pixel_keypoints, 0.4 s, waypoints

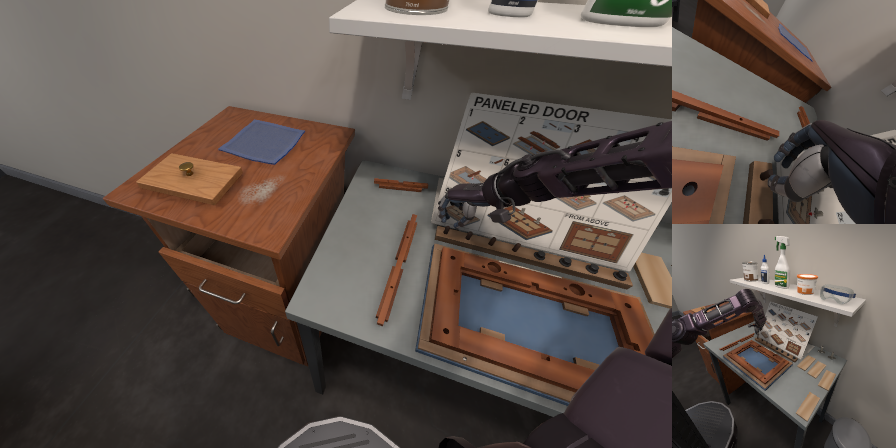R 261 -8 619, 0 67 74, -64 -57 51, 16, tips 13 25 104, 20 54 105, 6 54 105, -8 33 55, -18 33 50. Base. Camera 514, 0 -67 -74

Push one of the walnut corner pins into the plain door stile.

R629444528617508528606498521t500504500i500495500m500496500r500500500l500500500 B500500500
